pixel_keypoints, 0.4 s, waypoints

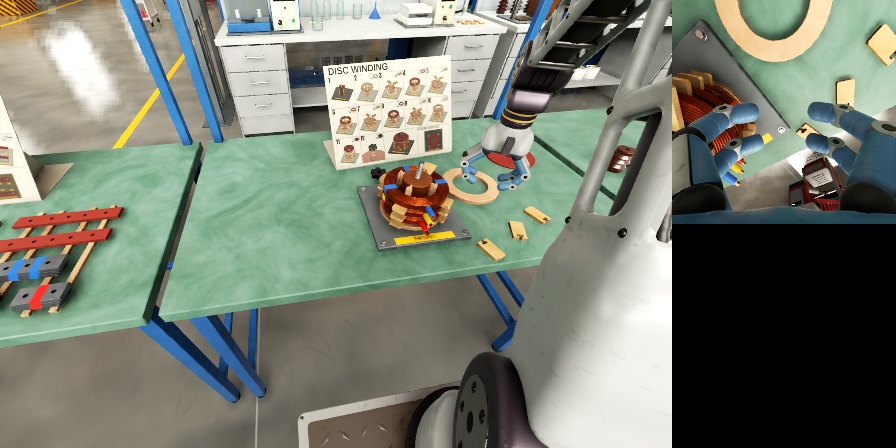R 360 -101 663, 0 69 72, 92 29 -27, 45, tips 19 -31 131, 18 30 131, -18 31 131, -18 -30 131. Base. Camera 1374, 0 -69 -72

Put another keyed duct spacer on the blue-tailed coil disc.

R711442537669497524700502539t500500501i500500500m500500500r500500500 B500500500
